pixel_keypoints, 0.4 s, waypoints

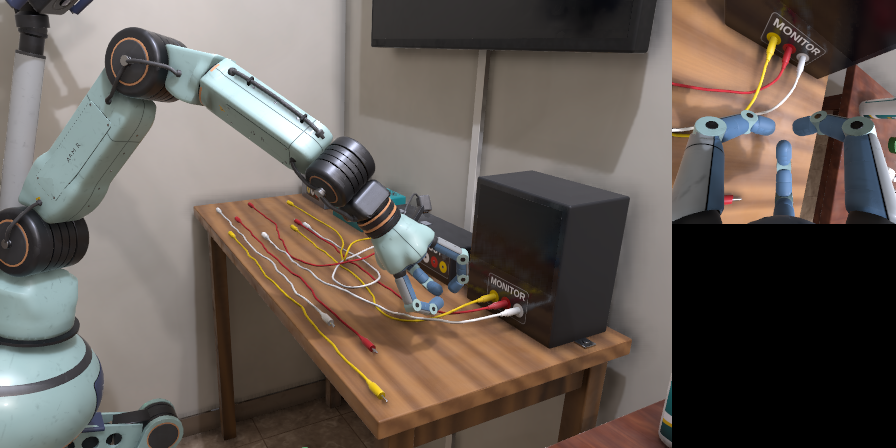R 165 109 828, 63 72 28, 28 12 -95, 22, tips 0 -19 133, 16 10 132, -16 9 132. Base. Camera 436, 1 -95 -31

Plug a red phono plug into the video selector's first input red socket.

R531512540573607505573618498t500500500i500500500m500500500 B500500500
